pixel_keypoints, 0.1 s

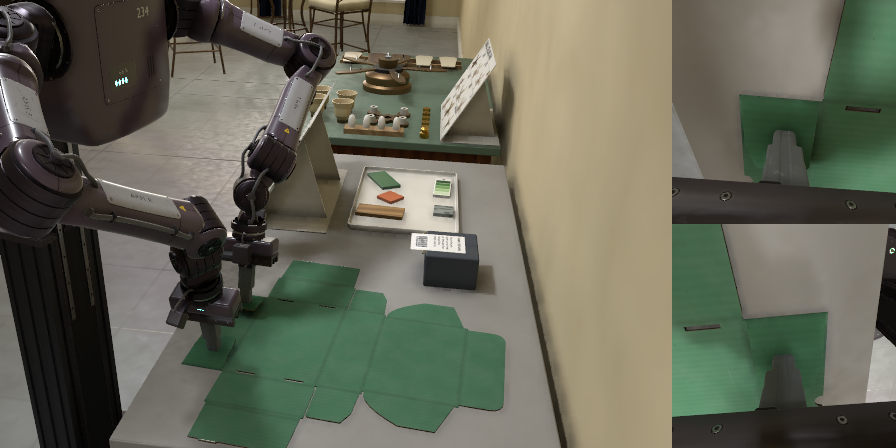R -217 210 1256, 3 78 62, -97 -12 20, 0. L -178 142 1401, -8 97 23, 97 12 -20, 0. Base. Camera 1546, 2 -90 -44

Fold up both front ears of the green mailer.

R368607503384680503371677503 L411522501413611501404608501
